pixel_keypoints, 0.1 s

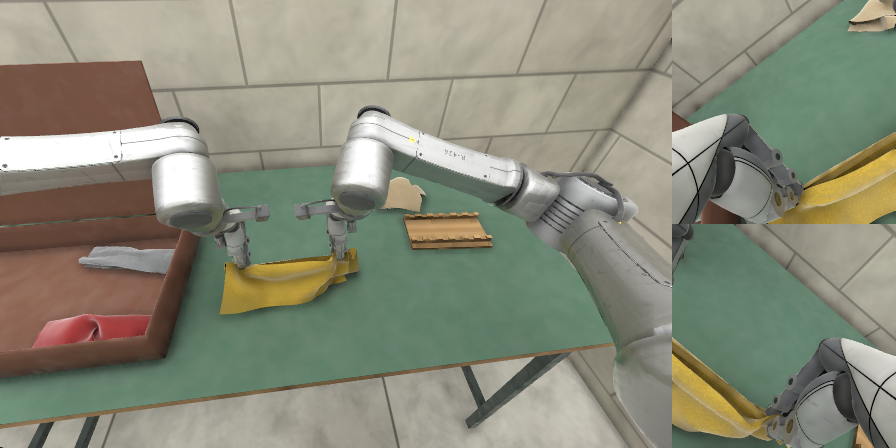R 5 51 601, 4 83 56, -20 -54 82, 0, tips 16 38 135, 26 51 135, 7 51 135, -11 47 60. L -186 72 582, 3 83 55, 19 54 -82, 0, tips 18 -45 133, 27 -50 134, 6 -53 135, -11 -47 60. Base. Camera 1372, 0 -73 -69

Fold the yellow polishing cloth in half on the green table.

R498457549502537537500529537t504534485i495486494m498486492r500500500 L394472550406554537407545537t503473487i494511494m499514492r500500500 B500500500
